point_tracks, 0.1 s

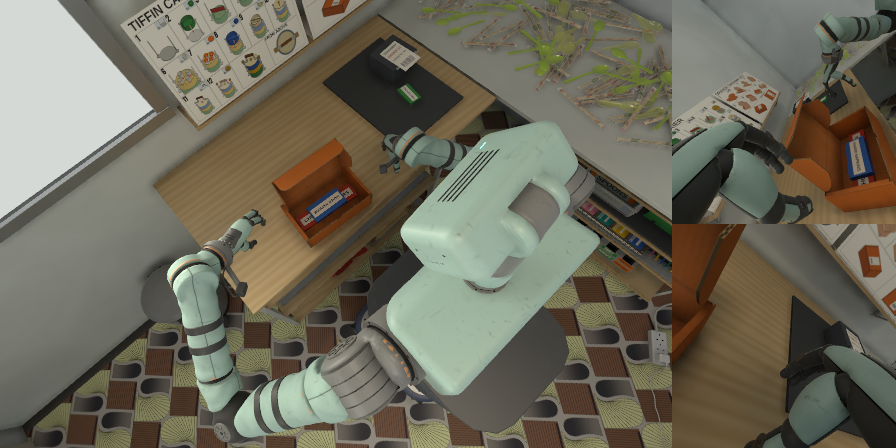R 160 -191 1018, 10 39 92, -30 -87 40, 71, tips 13 -3 104, 18 80 106, 3 81 105. L -184 20 818, 22 2 98, -33 94 5, 36, tips 12 -15 104, 18 -63 105, 3 -64 105. Base. Camera 1764, -9 -35 -93
0: (392.0, 131.4, 0.908)
1: (396.0, 169.9, 1.000)
2: (384.6, 145.2, 1.036)
3: (0.013, -0.003, 0.104)
4: (0.018, 0.080, 0.106)
5: (0.003, 0.081, 0.105)
10: (229.8, 231.6, 0.700)
11: (252.2, 242.8, 0.819)
12: (259.9, 220.2, 0.816)
13: (0.012, -0.015, 0.104)
14: (0.018, -0.063, 0.105)
15: (0.003, -0.064, 0.105)
base: (0.000, 0.000, 0.000)

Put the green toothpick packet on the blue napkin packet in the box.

0: (395.9, 117.2, 0.925)
1: (395.0, 157.0, 1.018)
2: (391.9, 131.2, 1.053)
10: (229.3, 231.4, 0.701)
11: (251.8, 242.7, 0.820)
12: (259.5, 220.0, 0.817)
15: (0.003, -0.063, 0.105)
base: (0.000, 0.000, -0.001)
